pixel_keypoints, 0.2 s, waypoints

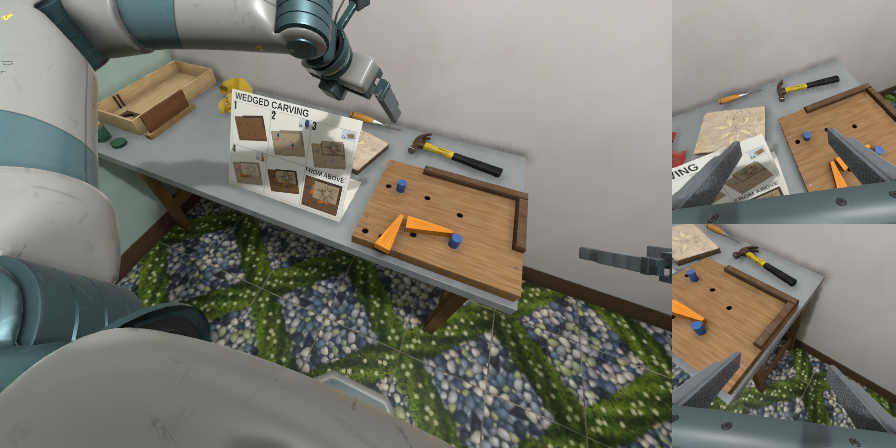R 572 58 550, -1 -7 100, 100 -1 1, 128. L 68 -260 591, 42 2 91, 78 50 -37, 128. Base. Camera 686, 0 -59 -80

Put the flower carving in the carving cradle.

R856558505744541504816539504 L508277508559337506502303507 B515522495
